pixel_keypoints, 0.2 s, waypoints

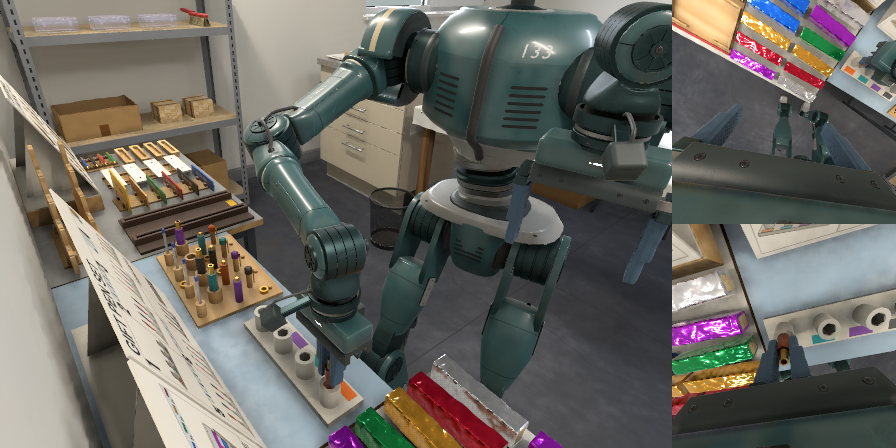R -8 215 623, -4 87 49, -62 -41 67, 15. L 255 27 466, -2 86 50, -80 -32 51, 110. Base. Camera 1355, 2 -86 -51

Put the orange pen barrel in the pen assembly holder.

R496628503498728511490715495 L768380498671508498799570498 B500500500
